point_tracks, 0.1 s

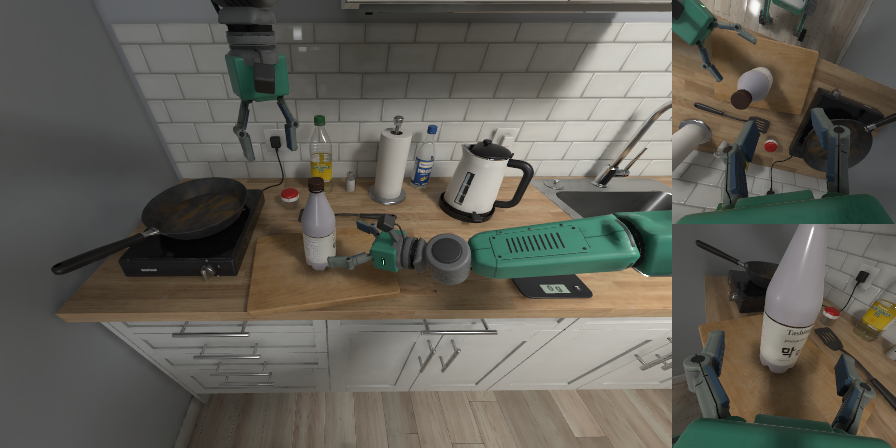R 18 40 545, -84 -11 54, 50 -56 66, 116. L -113 -131 417, -1 77 64, -84 34 -42, 64. Base. Head 0 40. Camera 676, 0 -76 -65
0: (394.4, 249.4, 0.481)
1: (327.5, 260.4, 0.500)
2: (356.2, 223.7, 0.590)
10: (255.9, 65.0, 0.339)
11: (245.8, 152.6, 0.399)
12: (292.4, 142.3, 0.434)
base: (0.000, 0.000, 0.000)
head: (0.000, 0.699)

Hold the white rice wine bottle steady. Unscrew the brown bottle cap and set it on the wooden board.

0: (390.3, 249.8, 0.486)
1: (324.4, 260.6, 0.506)
2: (353.3, 224.3, 0.596)
10: (287.2, 76.2, 0.358)
11: (272.2, 155.0, 0.429)
12: (318.7, 150.3, 0.444)
head: (0.003, 0.699)
